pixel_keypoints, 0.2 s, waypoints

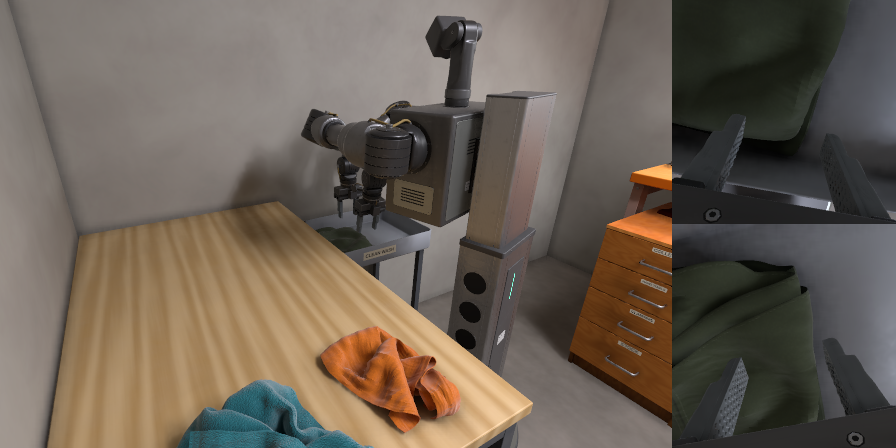R 50 -45 1578, 1 92 39, 87 -20 45, 60. L 118 14 1441, -8 85 52, 87 -19 45, 60. Base. Camera 1320, 0 -92 -39

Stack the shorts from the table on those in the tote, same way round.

R513466520505508520520503520 L533489524537525523521531523 B500500500
